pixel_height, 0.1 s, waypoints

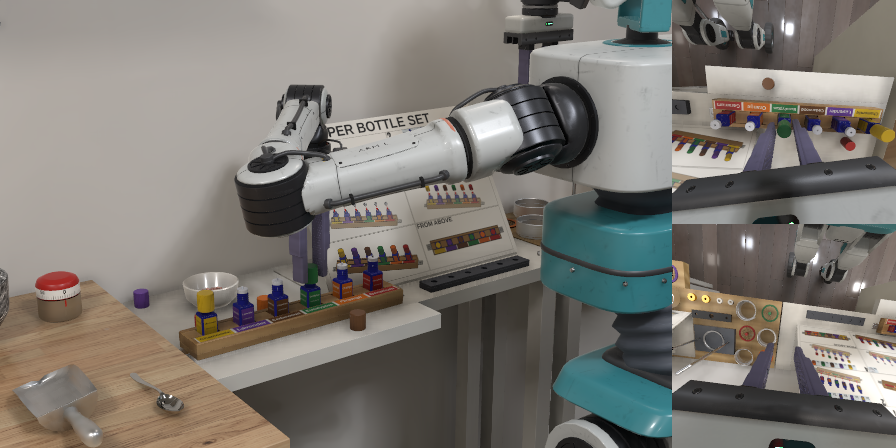R 363 292 1693, 0 100 0, -84 0 -55, 38. L -48 484 1351, 0 100 0, -70 0 -72, 31. Base. Camera 554, -1 29 96, 100 2 0

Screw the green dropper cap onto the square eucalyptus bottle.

R535106261500500500500 L309270070500500500469 B500500500
